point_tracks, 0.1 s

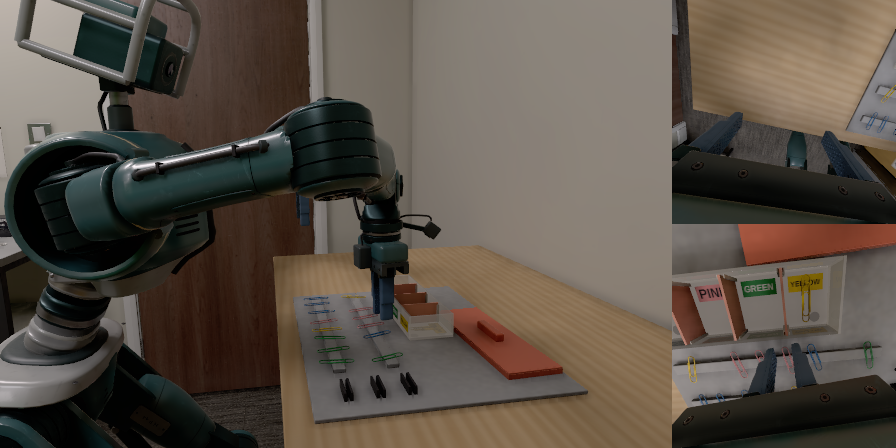R 79 144 760, 3 99 15, 28 14 -95, 22. L -81 -17 1094, 2 99 16, 16 16 -98, 110. Base. Camera 305, -2 -99 -16
0: (380.6, 238.5, 0.741)
1: (377.1, 304.4, 0.780)
2: (386.6, 312.4, 0.740)
10: (300.1, 166.2, 1.074)
11: (304.2, 219.9, 1.030)
12: (299.7, 212.3, 1.157)
base: (0.000, 0.000, 0.000)

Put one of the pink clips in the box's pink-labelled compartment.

0: (381.4, 241.1, 0.743)
1: (377.0, 306.8, 0.781)
2: (388.4, 314.7, 0.742)
